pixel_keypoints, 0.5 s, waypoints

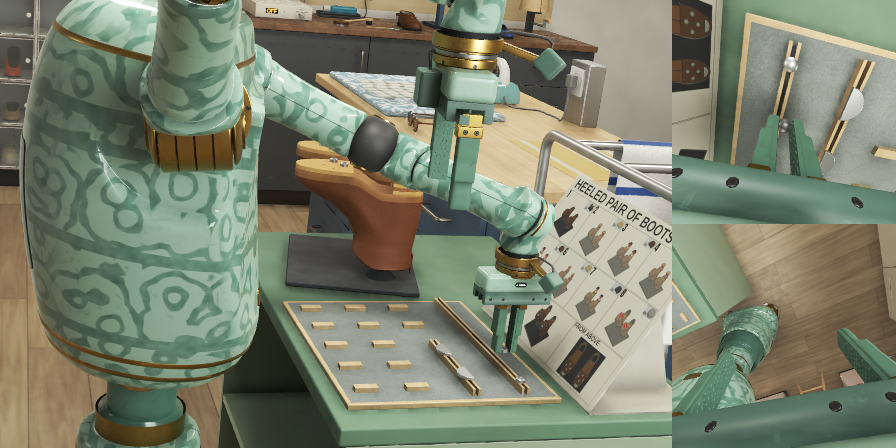R 116 -44 1151, -10 95 28, 8 29 -95, 110. L 263 186 1749, -10 95 29, -96 -2 -29, 13. Base. Camera 702, 10 -95 -28

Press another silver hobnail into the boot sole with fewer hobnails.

R626263500600413500622460500 L607438539591543540602544537 B500500500
